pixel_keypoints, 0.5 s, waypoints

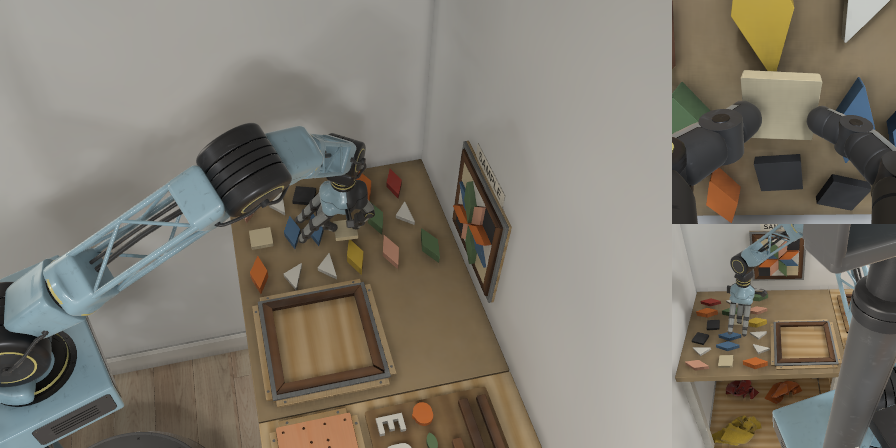R 21 0 1726, 2 54 84, -99 11 -4, 32, tips 0 -28 176, 30 109 169, 0 27 178, -30 109 169. Base. Camera 1376, -4 -65 -76

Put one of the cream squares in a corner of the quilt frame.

R506533436513570440498573439t500503499i500500500m500495499r500505496 B500500500
